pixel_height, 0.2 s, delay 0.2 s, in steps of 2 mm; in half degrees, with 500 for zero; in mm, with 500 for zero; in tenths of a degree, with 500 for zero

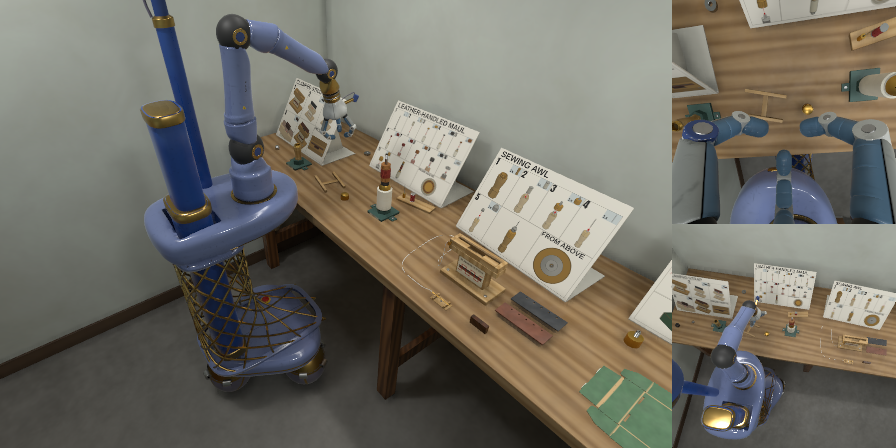R -1 621 1382, 16 98 15, 0 16 -99, 38, tips 0 -27 132, 24 14 133, -23 14 133. Base. Camera 1659, -1 60 80, 100 3 0

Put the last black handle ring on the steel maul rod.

R321130512503474497499t500500500i500500500m500500500 B500500500
